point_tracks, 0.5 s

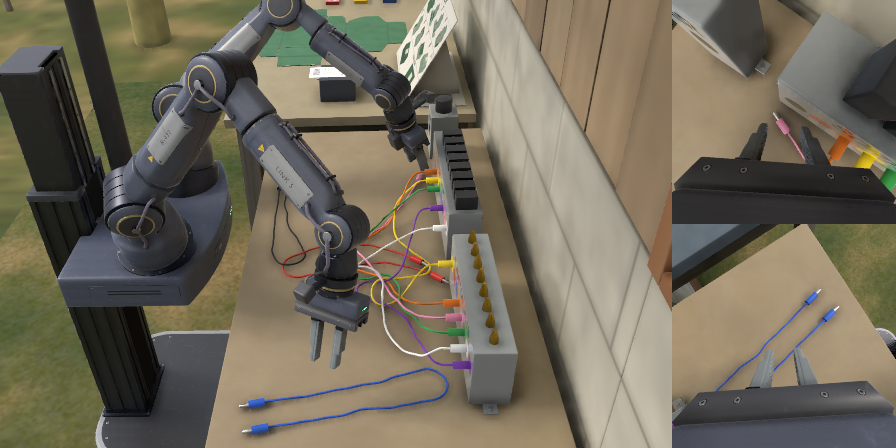R -17 218 1121, -12 94 32, -87 -26 41, 27. L 203 -156 1696, 34 65 68, 47 51 -72, 46. Base. Camera 1741, -4 -81 -59
0: (333.3, 289.2, 1.082)
1: (337.0, 360.1, 1.111)
2: (312.0, 350.4, 1.131)
10: (403.3, 124.4, 1.615)
11: (424.1, 166.4, 1.672)
12: (409.3, 154.6, 1.720)
base: (0.000, 0.000, 0.000)

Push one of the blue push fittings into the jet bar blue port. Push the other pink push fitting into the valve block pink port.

0: (300.7, 321.7, 1.044)
1: (287.2, 389.6, 1.082)
2: (277.5, 371.4, 1.113)
10: (403.4, 124.4, 1.615)
11: (424.1, 166.4, 1.672)
12: (409.3, 154.6, 1.720)
